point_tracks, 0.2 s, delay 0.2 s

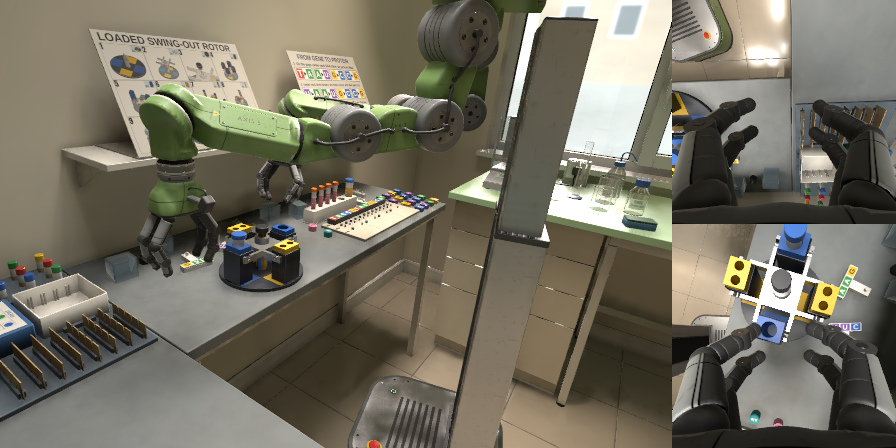R -159 -74 1135, -19 98 -5, -96 -17 24, 49, tips 19 -32 147, 18 32 146, -18 32 147, -18 -31 147. L -274 63 747, -6 93 35, -63 24 -74, 63, tips 18 39 146, 18 -40 146, -18 -40 147, -18 39 146. Base. Camera 527, 7 -93 -35
0: (285.1, 152.9, 1.141)
1: (288.3, 197.8, 1.127)
2: (265.1, 193.8, 1.144)
3: (0.019, -0.032, 0.147)
4: (0.018, 0.032, 0.146)
5: (-0.018, 0.032, 0.147)
6: (-0.018, -0.031, 0.147)
10: (177.2, 193.7, 0.705)
11: (160.1, 265.1, 0.716)
12: (201.9, 251.3, 0.778)
13: (0.018, 0.039, 0.146)
14: (0.018, -0.040, 0.146)
15: (-0.018, -0.040, 0.147)
16: (-0.018, 0.039, 0.146)
base: (0.000, 0.000, 0.000)

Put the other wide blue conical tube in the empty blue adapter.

0: (294.2, 148.5, 1.200)
1: (305.2, 190.6, 1.218)
2: (281.6, 190.1, 1.206)
6: (-0.018, -0.031, 0.146)
10: (177.2, 193.6, 0.705)
11: (160.1, 265.1, 0.717)
12: (202.0, 251.2, 0.778)
15: (-0.018, -0.039, 0.147)
16: (-0.018, 0.040, 0.146)
